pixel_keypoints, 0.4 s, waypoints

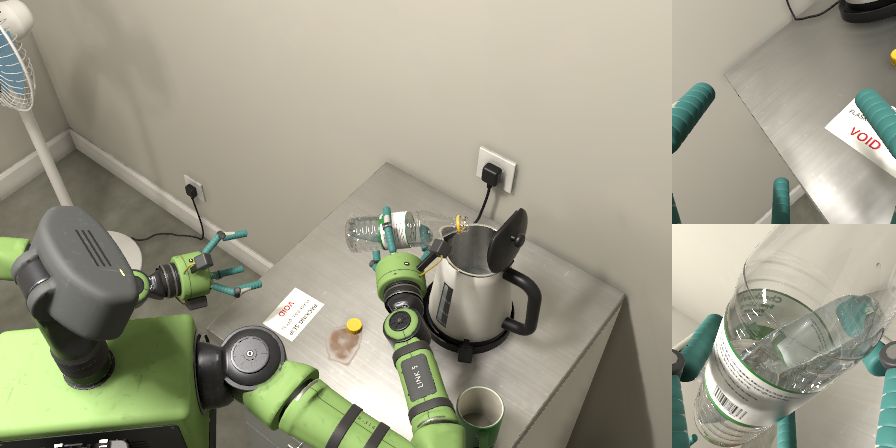R 105 9 1453, -3 -72 69, 98 10 15, 87. L -164 72 1558, 90 -20 40, 42 68 -60, 102. Camera 1340, -4 -65 -76

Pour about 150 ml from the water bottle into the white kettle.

R565580496534511507588504491 L354576500
